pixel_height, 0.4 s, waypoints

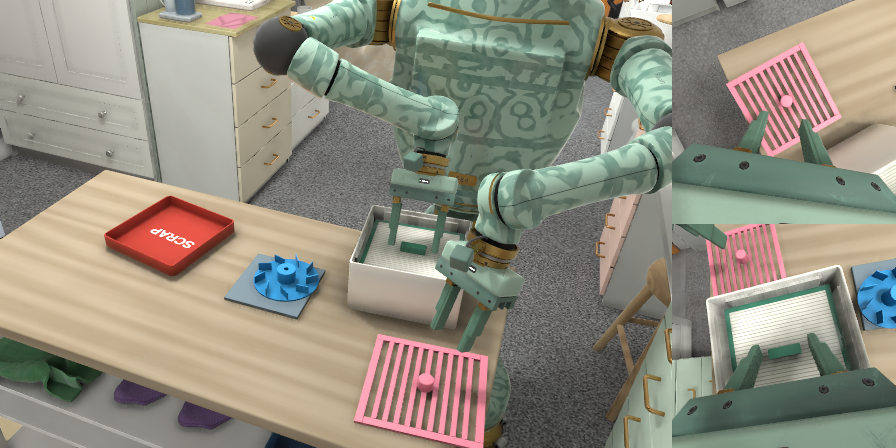R 155 594 837, -14 86 -49, -97 -1 26, 64. L 187 594 618, -28 93 -23, -56 3 83, 44. Base. Camera 693, 2 56 83, 100 -3 0

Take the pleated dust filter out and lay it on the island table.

R413242098500500499475 L475304133512522478497 B500500500
